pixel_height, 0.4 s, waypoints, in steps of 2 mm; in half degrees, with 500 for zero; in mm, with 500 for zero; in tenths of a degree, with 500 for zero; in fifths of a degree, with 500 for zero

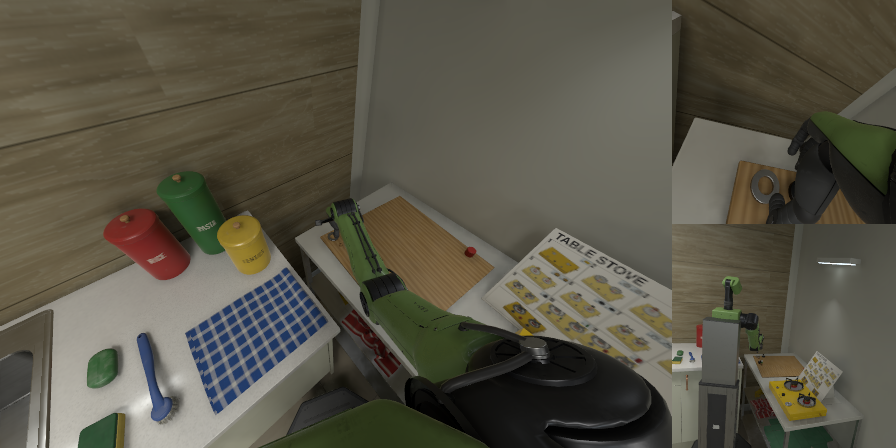R -12 669 579, 0 100 0, -22 0 97, 35, tips 15 12 111, 15 81 112, 7 44 74, -10 40 66. Base. Head -18 48. Camera 1585, 0 74 67, 100 0 0

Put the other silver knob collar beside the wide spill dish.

R332236430500500500501t500500500i500500500m500500500r500500500
